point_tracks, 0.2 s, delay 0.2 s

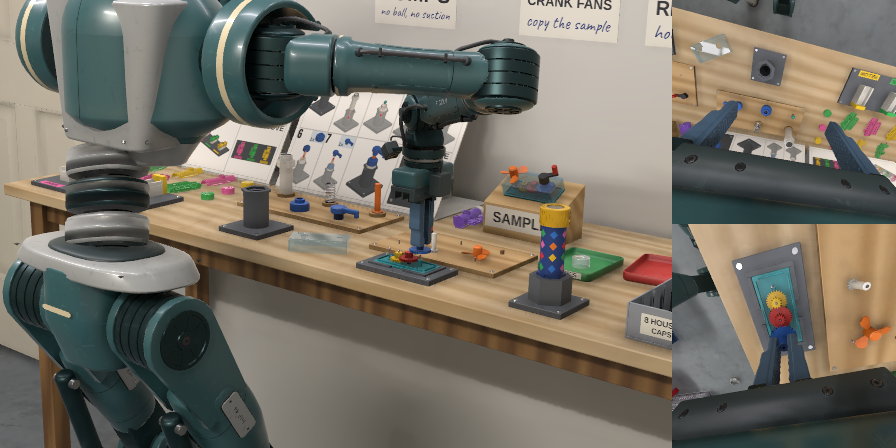R 139 22 1833, -1 97 26, 64 -19 74, 11. L -179 -294 2063, -1 97 26, -77 -18 62, 110. Base. Camera 562, 1 -97 -26
0: (422.4, 164.8, 1.802)
1: (414.4, 238.5, 1.821)
2: (425.3, 234.8, 1.844)
10: (237.1, -3.1, 2.032)
11: (213.0, 60.1, 2.103)
12: (263.4, 66.4, 2.023)
base: (0.000, 0.000, 0.000)

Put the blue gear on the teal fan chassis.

0: (422.3, 170.8, 1.806)
1: (416.2, 243.6, 1.829)
2: (423.4, 241.2, 1.844)
10: (237.1, -3.1, 2.032)
11: (213.1, 60.1, 2.103)
12: (263.4, 66.4, 2.023)
